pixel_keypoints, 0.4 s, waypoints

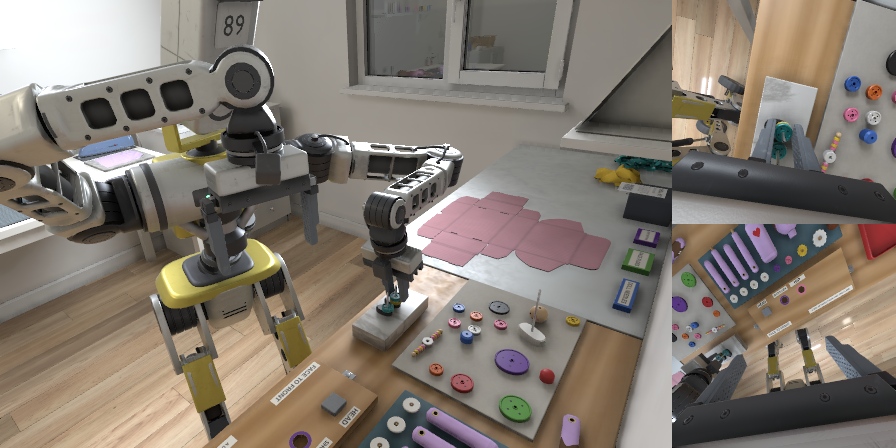R -85 31 535, 6 89 45, -85 28 -45, 110. L 127 142 871, 19 79 58, 77 25 -59, 23. Base. Camera 1369, -6 -89 -45

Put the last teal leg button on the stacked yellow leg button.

R420400500 L553535500571607495548593505 B500500500
